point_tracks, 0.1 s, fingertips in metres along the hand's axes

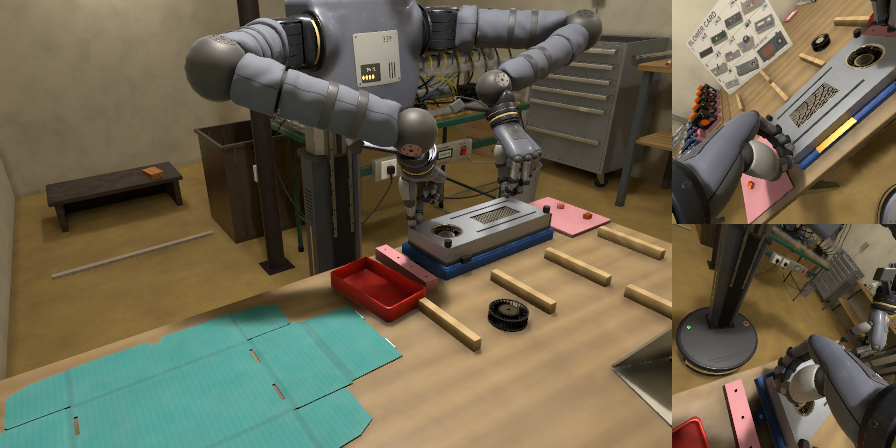R 147 -10 928, 5 90 43, 31 -42 85, 4, tips 15 36 124, 24 56 125, 6 54 124, -10 43 56, -22 41 51. L 367 -73 1041, 3 90 43, -34 -39 85, 3, tips 15 -35 124, 24 -54 126, 7 -53 125, -10 -43 56, -22 -42 51. Base. Camera 468, -4 -90 -43
0: (413.6, 157.0, 0.877)
1: (411.1, 220.3, 0.918)
2: (413.3, 215.2, 0.939)
3 thumb: (0.015, 0.036, 0.124)
4 index: (0.024, 0.056, 0.125)
5 middle: (0.006, 0.054, 0.124)
6 ring: (-0.010, 0.043, 0.056)
7 little: (-0.022, 0.041, 0.051)
10: (514.4, 133.3, 0.989)
11: (503.9, 186.7, 1.051)
12: (511.0, 190.4, 1.031)
13 thumb: (0.015, -0.035, 0.124)
14 index: (0.024, -0.054, 0.126)
15 middle: (0.007, -0.053, 0.125)
16 ring: (-0.010, -0.043, 0.056)
17 little: (-0.022, -0.042, 0.051)
base: (0.000, 0.000, 0.000)

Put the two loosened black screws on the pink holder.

0: (413.4, 157.0, 0.879)
1: (413.5, 219.7, 0.921)
2: (410.5, 215.5, 0.939)
3 thumb: (0.016, 0.048, 0.120)
4 index: (0.022, 0.052, 0.123)
5 middle: (0.006, 0.051, 0.122)
10: (513.9, 133.5, 0.990)
11: (502.7, 187.7, 1.048)
12: (511.6, 189.8, 1.035)
13 thumb: (0.016, -0.048, 0.120)
14 index: (0.023, -0.048, 0.123)
15 middle: (0.006, -0.046, 0.122)
16 ring: (-0.011, -0.042, 0.056)
